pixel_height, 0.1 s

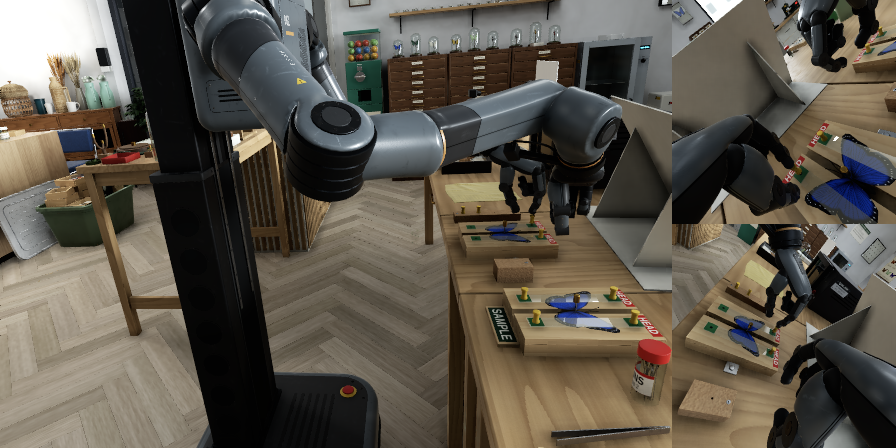R 355 300 697, 1 100 0, 46 0 89, 16, tips 17 24 108, 26 69 109, 6 43 74, -13 40 66. L 374 325 892, 10 99 -7, -85 12 52, 8, tips 17 -29 124, 25 -63 125, 6 -44 75, -13 -40 66. Base. Camera 395, -3 35 94, 100 8 0

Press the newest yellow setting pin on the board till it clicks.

R559228095500500500501t500500500i500500500m500500500r500500500 L523207065500500500499t500500500i500500500m500500500r500500500 B500500500
